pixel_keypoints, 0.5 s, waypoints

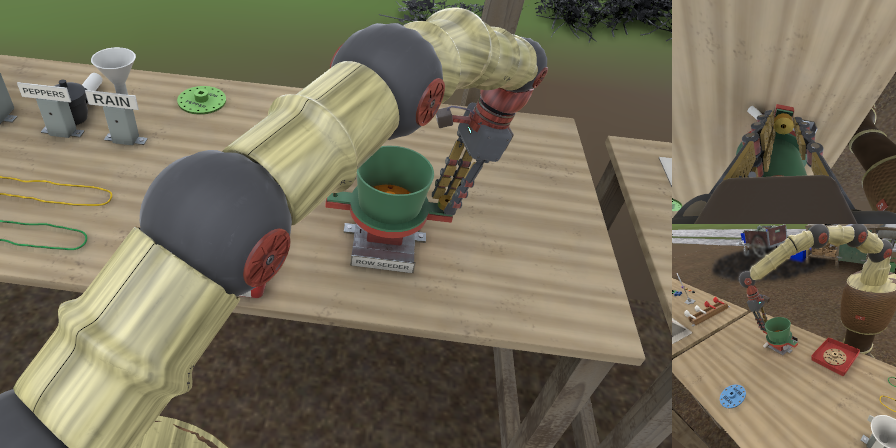R 211 -49 1072, -25 71 66, 14 70 -70, 30. Camera 829, 5 -71 -71

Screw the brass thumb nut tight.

R634396481620454492602467505
